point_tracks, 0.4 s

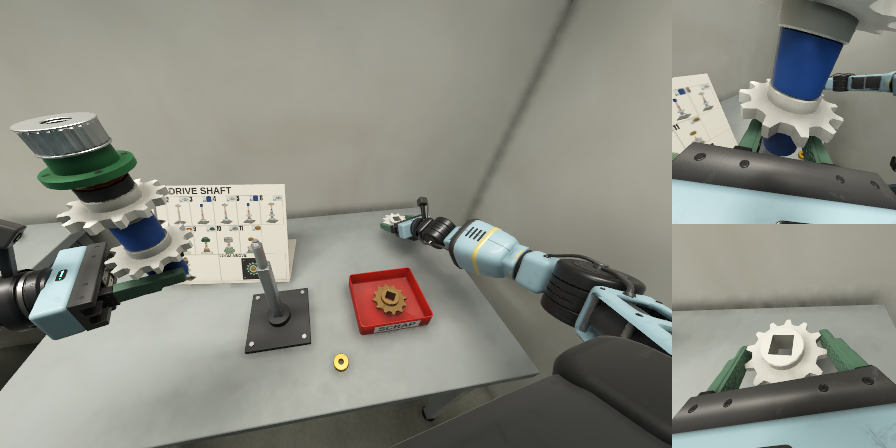R 219 -8 828, -36 -16 92, 91 -28 30, 95. L -241 59 333, 85 -20 49, 51 55 -66, 44. Base. Head -17 40. Camera 1333, 0 -77 -64
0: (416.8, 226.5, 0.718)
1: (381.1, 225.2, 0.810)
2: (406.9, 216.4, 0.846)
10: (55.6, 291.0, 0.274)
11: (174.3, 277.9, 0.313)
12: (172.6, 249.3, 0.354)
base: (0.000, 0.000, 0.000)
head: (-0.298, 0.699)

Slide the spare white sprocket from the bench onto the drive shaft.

0: (412.8, 219.0, 0.655)
1: (371.8, 223.3, 0.729)
2: (392.9, 210.4, 0.779)
10: (54.2, 290.8, 0.273)
11: (173.5, 275.1, 0.314)
12: (172.0, 250.8, 0.350)
